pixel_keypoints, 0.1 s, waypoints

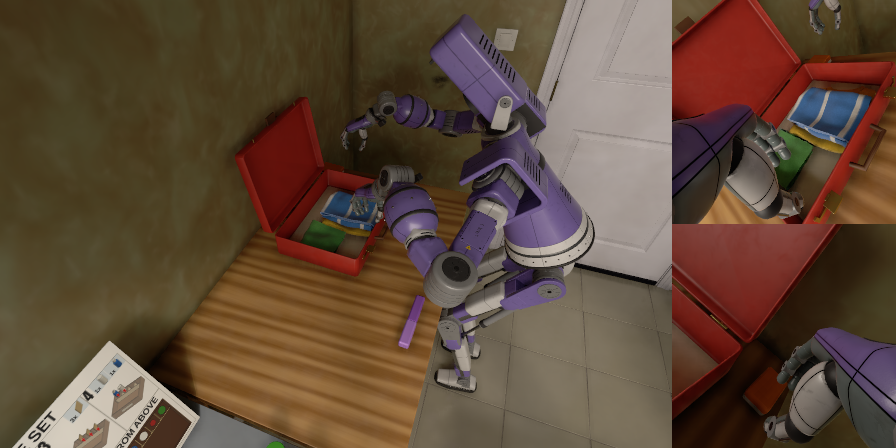R 71 -309 1604, -5 73 69, -98 -18 12, 40, tips 15 19 124, 21 74 125, 4 74 125, -12 75 122. L 104 -30 1195, 3 73 68, 61 52 -60, 41, tips 15 -19 124, 21 -75 126, 4 -75 125, -13 -75 121. Base. Camera 1009, -3 -74 -67

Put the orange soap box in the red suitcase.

R515343504524386503502381505t500483500i500517500m500517500r500516500 L535435501542492498526475503t500502500m501499500 B500501500
